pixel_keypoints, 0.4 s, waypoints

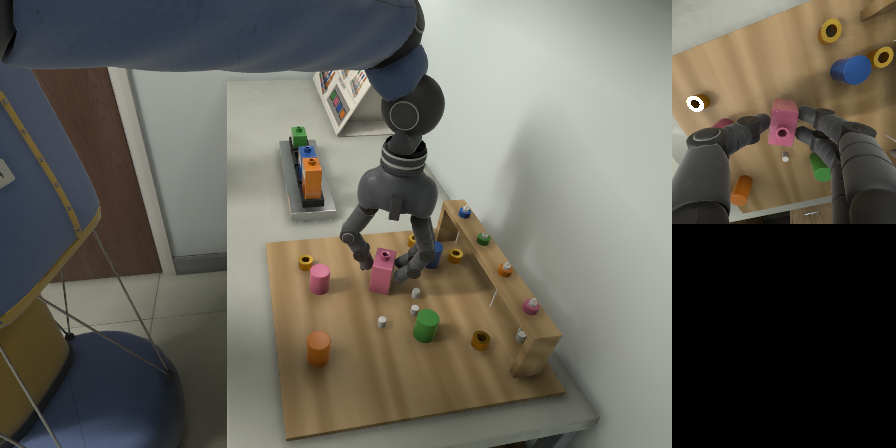R 79 61 694, -6 78 62, 98 15 -10, 33, tips 0 -29 176, 15 26 178, -15 26 178. Base. Camera 531, 5 -78 -62

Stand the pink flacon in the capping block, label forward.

R557465502537553500558558503t500508498i500492498m500493498 B500500500
